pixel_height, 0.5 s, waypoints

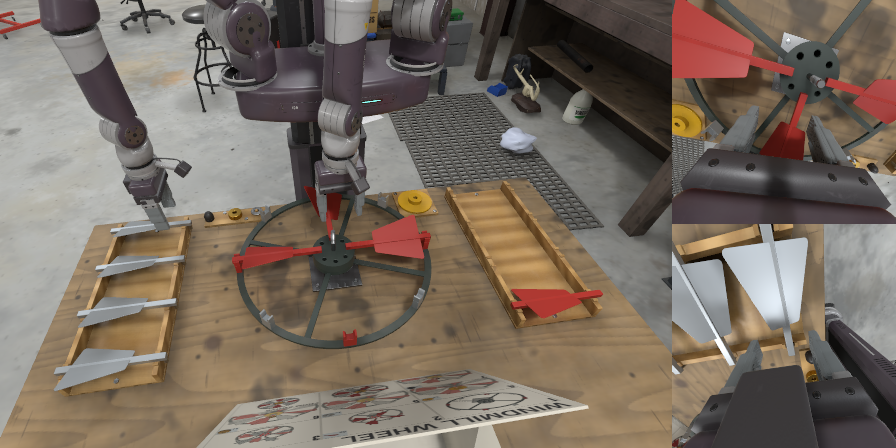R -414 589 623, 1 100 0, -14 0 99, 68. L 0 545 579, -1 100 -1, -97 -1 -22, 68. Base. Camera 672, -1 71 70, 100 2 0

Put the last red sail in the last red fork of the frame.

R164213083500500500500 L431230128501433499500
